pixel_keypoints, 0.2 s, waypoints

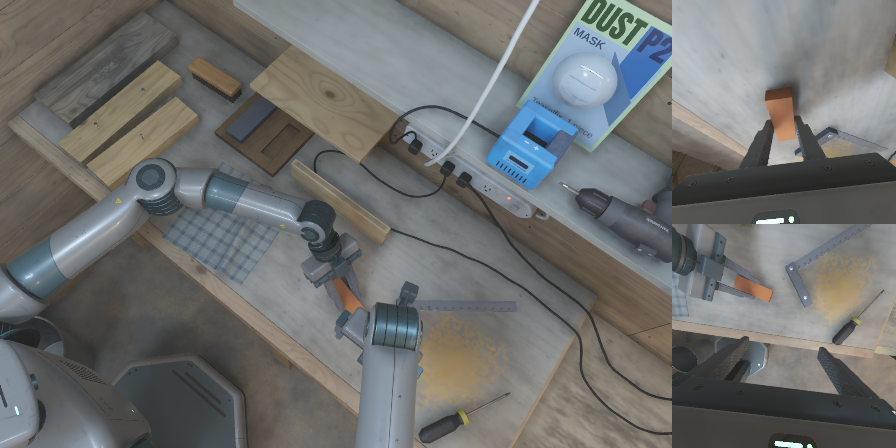R 66 250 944, -6 38 92, 79 58 -19, 128. L 28 179 1185, 27 71 65, 78 -55 28, 39. Base. Camera 1193, 6 -38 -92

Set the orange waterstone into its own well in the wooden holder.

R542679500503658500565731500 L493547464516587466501608468 B500500500
